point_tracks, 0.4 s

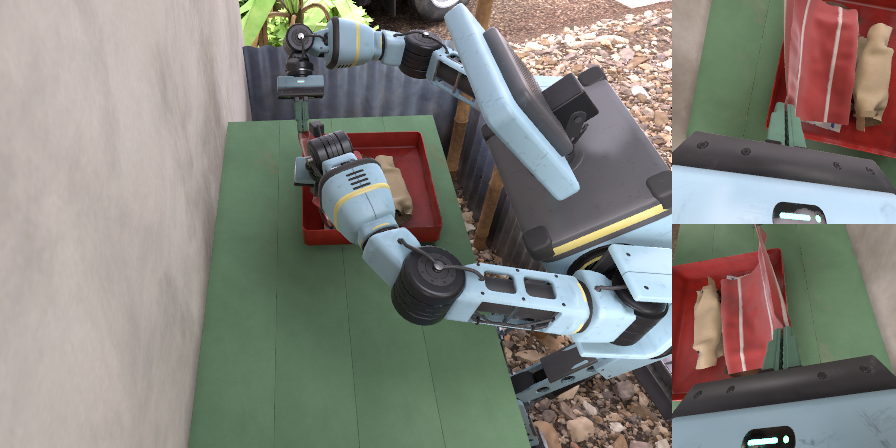R -82 -237 1355, 5 100 4, -99 5 -12, 2. L -41 -79 1202, -15 24 96, 99 6 14, 2. Base. Camera 974, 0 -68 -73
0: (298.9, 77.0, 1.349)
1: (305.9, 126.2, 1.356)
2: (297.0, 126.5, 1.353)
10: (323.1, 168.5, 1.087)
11: (320.9, 187.1, 1.204)
12: (311.0, 186.4, 1.201)
base: (0.000, 0.000, 0.000)

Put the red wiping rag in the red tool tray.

0: (294.1, 84.7, 1.361)
1: (308.7, 131.9, 1.373)
2: (300.9, 133.4, 1.368)
10: (329.3, 175.4, 1.105)
11: (325.2, 193.9, 1.221)
12: (315.6, 193.1, 1.217)
